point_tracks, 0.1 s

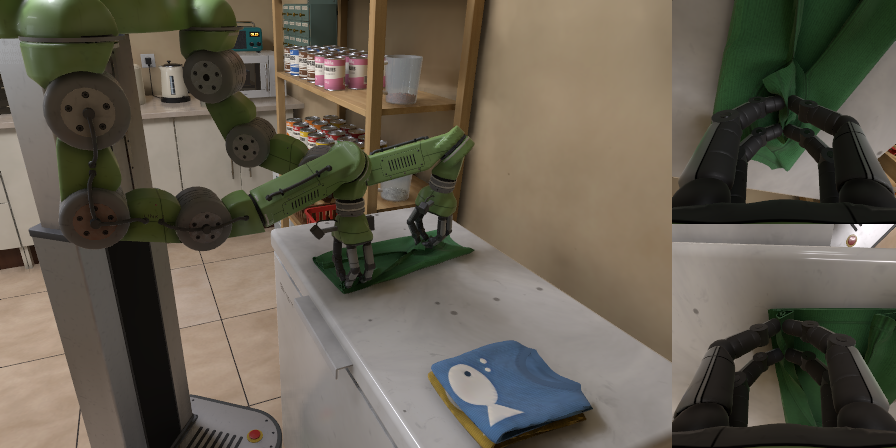R 39 120 1032, 5 95 30, -44 -25 86, 0, tips 19 -10 144, 18 6 143, -18 8 143, -18 -8 143. L 223 42 1189, -15 85 50, -79 -41 45, 0, tips 18 9 144, 18 -7 143, -18 -8 144, -18 7 143. Base. Camera 560, 1 -91 -42
0: (350.3, 225.6, 0.996)
1: (355.0, 279.7, 1.023)
2: (350.6, 276.5, 1.041)
3: (0.019, -0.010, 0.144)
4: (0.018, 0.006, 0.143)
5: (-0.018, 0.008, 0.143)
6: (-0.018, -0.008, 0.143)
10: (436.6, 197.6, 1.128)
11: (420.7, 238.0, 1.193)
12: (427.7, 241.4, 1.184)
13: (0.018, 0.009, 0.144)
14: (0.018, -0.007, 0.143)
15: (-0.018, -0.008, 0.144)
16: (-0.018, 0.007, 0.143)
base: (0.000, 0.000, 0.000)

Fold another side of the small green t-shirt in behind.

0: (350.2, 225.5, 0.996)
1: (354.9, 279.6, 1.024)
2: (350.5, 276.4, 1.041)
3: (0.019, 0.011, 0.133)
4: (0.018, -0.022, 0.126)
5: (-0.018, -0.021, 0.126)
6: (-0.018, 0.021, 0.126)
10: (436.7, 196.2, 1.126)
11: (421.5, 237.0, 1.190)
12: (428.4, 240.3, 1.181)
13: (0.019, -0.012, 0.132)
14: (0.018, 0.021, 0.126)
15: (-0.018, 0.021, 0.126)
16: (-0.018, -0.021, 0.126)
